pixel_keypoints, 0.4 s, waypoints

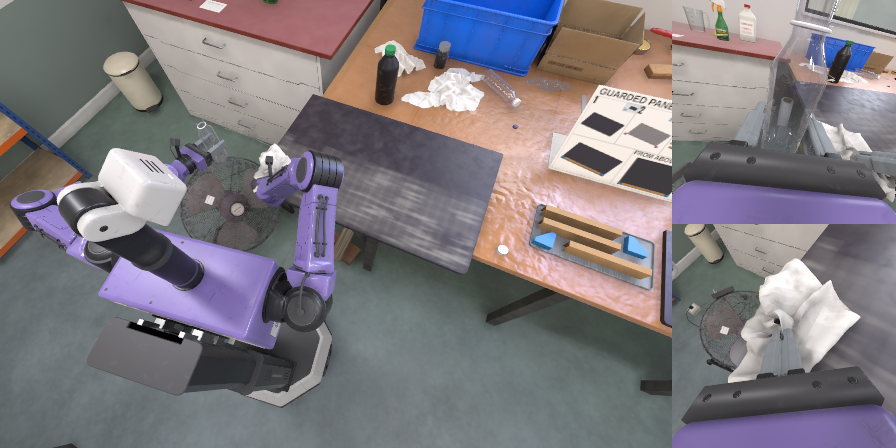R -244 -178 1180, -19 -37 91, 96 -26 9, 3. L -434 -299 1125, 55 -69 47, 83 48 -27, 50. Base. Camera 1823, -4 -44 -90

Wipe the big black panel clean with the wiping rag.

R425451495423439496426438495 L355405502386380504374370501 B500500500
